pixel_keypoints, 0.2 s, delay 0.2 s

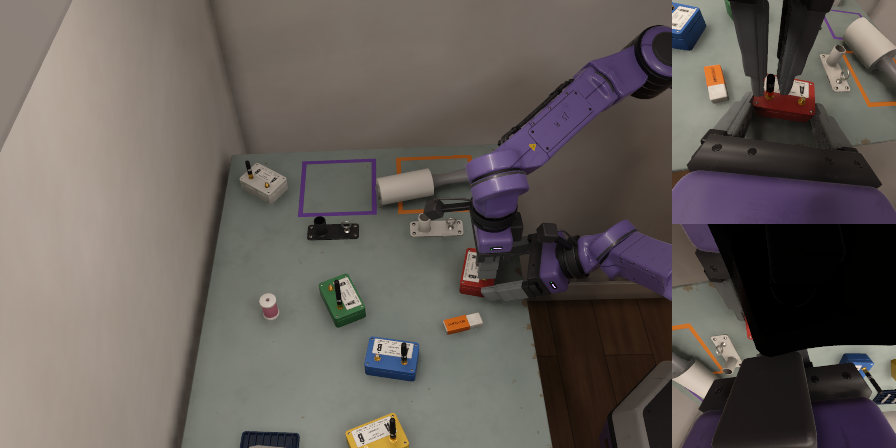R 246 69 1169, 9 65 76, 1 76 -65, 16. L 268 82 1209, -78 20 59, 26 -75 61, 79. Base. Camera 1815, -8 -65 -76

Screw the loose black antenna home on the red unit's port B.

R654491501637556497657568505 L724552500660540498652602503
